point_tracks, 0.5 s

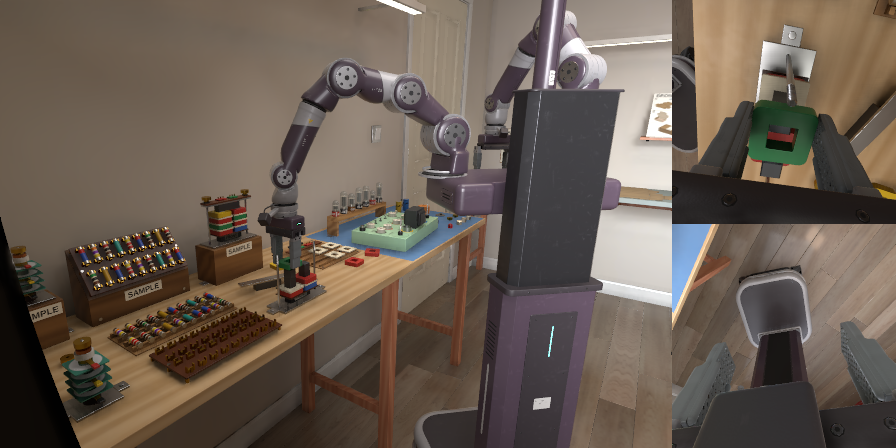R 536 -185 1452, 0 97 26, 99 -4 15, 94. L -129 96 1095, 0 97 25, -80 -15 58, 51. Base. Camera 498, 0 -97 -26
0: (493.3, 134.1, 1.421)
1: (474.5, 169.9, 1.444)
2: (505.4, 169.1, 1.460)
10: (283.8, 215.0, 1.064)
11: (275.7, 257.1, 1.115)
12: (295.6, 262.5, 1.074)
base: (0.000, 0.000, 0.000)

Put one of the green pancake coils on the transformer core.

0: (493.3, 134.1, 1.421)
1: (474.6, 169.9, 1.444)
2: (505.4, 169.1, 1.460)
10: (284.5, 226.5, 1.070)
11: (277.4, 268.1, 1.118)
12: (294.5, 273.3, 1.083)
